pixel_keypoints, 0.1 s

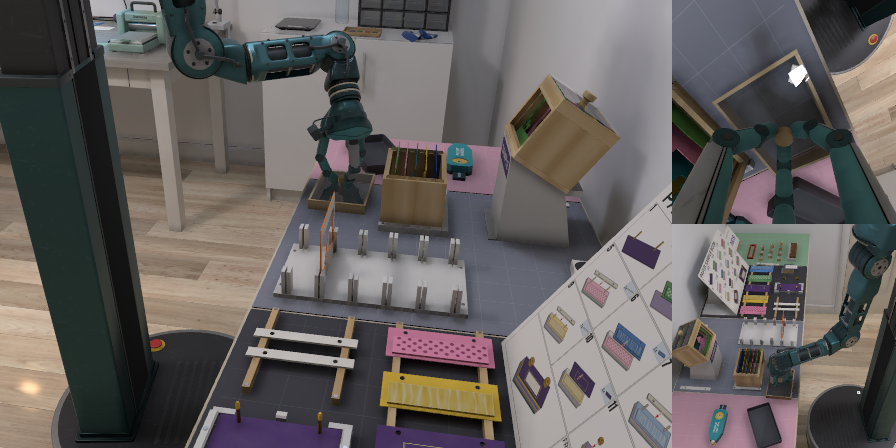R 17 -93 1189, -3 87 49, -34 -47 82, 16, tips 0 -17 152, 15 9 152, -12 7 152. Base. Camera 535, 3 -87 -49

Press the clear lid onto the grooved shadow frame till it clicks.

R509332493509422499506416488t500522488i474485482m524486482 B500500500
